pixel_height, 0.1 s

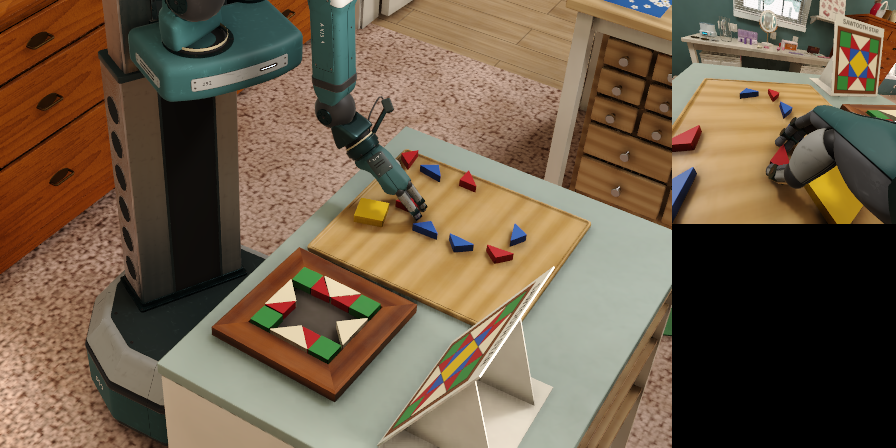R 194 1326 1627, 47 86 18, 39 -2 -92, 29, tips 15 26 124, 24 69 124, 7 72 125. Base. Camera 1352, 2 65 76, 100 -4 0

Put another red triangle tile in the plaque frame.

R413201026494488512498t500501500i500501501m500497499 B500500500
